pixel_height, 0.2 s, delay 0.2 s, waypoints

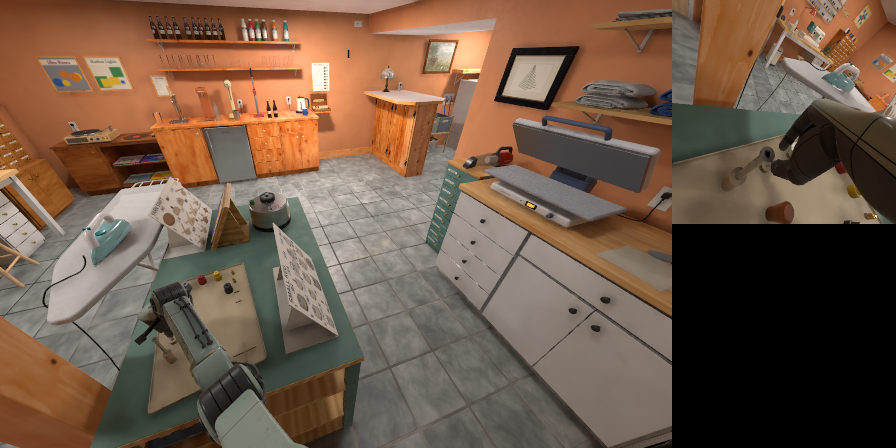R -579 752 419, -4 100 2, -92 -5 38, 9, tips 20 36 149, 21 76 151, 8 53 90, -13 48 79. Base. Head 57 36. Camera 830, 0 59 81, 100 0 0

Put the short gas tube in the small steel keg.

R165331068501500501500t500500500i500500500m500500500r500500500 B500500501 E499500
